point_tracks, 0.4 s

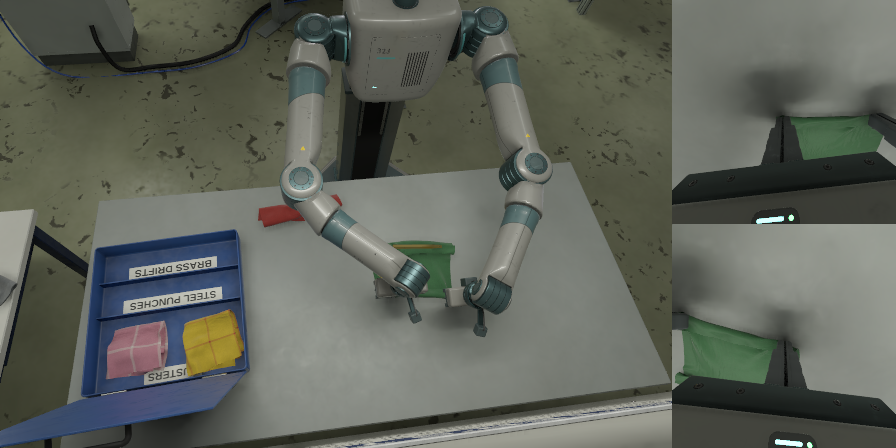R 159 201 1194, -5 29 95, -99 9 -8, 2. L 336 207 1193, -7 18 98, -99 9 -9, 2. Base. Camera 2045, 4 -45 -89
0: (397.8, 286.4, 1.079)
1: (393.4, 292.1, 1.194)
2: (386.0, 292.9, 1.193)
10: (467.0, 294.4, 1.075)
11: (447.4, 295.0, 1.192)
12: (454.6, 294.2, 1.194)
base: (0.000, 0.000, 0.000)

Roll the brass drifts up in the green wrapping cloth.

0: (399.0, 282.0, 1.064)
1: (393.8, 288.2, 1.179)
2: (387.0, 288.9, 1.178)
10: (467.7, 285.6, 1.065)
11: (448.8, 290.4, 1.180)
12: (455.5, 289.7, 1.181)
